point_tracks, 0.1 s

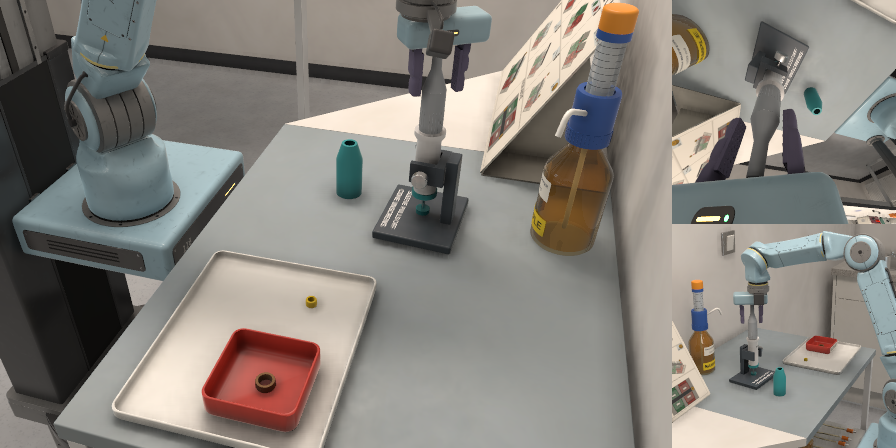R 104 -173 794, 0 81 58, -96 16 -22, 45. Camera 544, 0 -81 -59
0: (426.9, -16.0, 0.724)
1: (443.1, 80.9, 0.801)
2: (393.8, 86.7, 0.786)

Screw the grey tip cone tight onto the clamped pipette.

0: (428.9, -15.6, 0.724)
1: (444.5, 80.7, 0.802)
2: (396.4, 87.6, 0.785)
